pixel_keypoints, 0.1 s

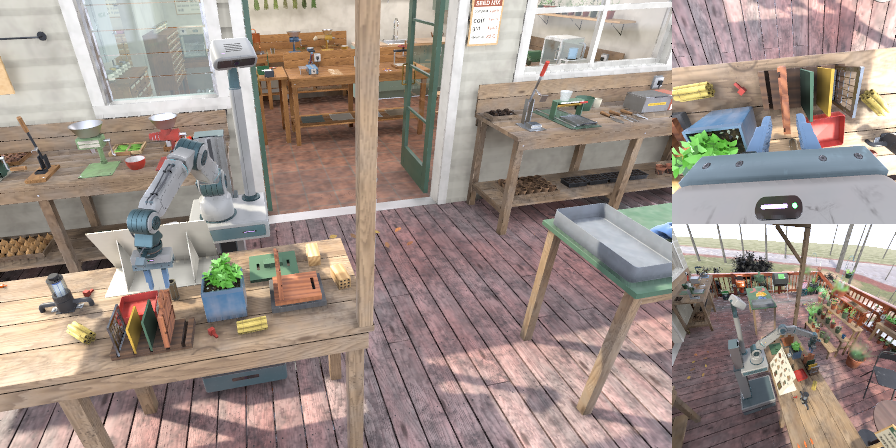R -549 187 1290, -2 86 50, -98 8 -18, 35. Base. Camera 1034, -3 -86 -51

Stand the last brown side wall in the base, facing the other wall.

R316544503333591503314594503 B500500500
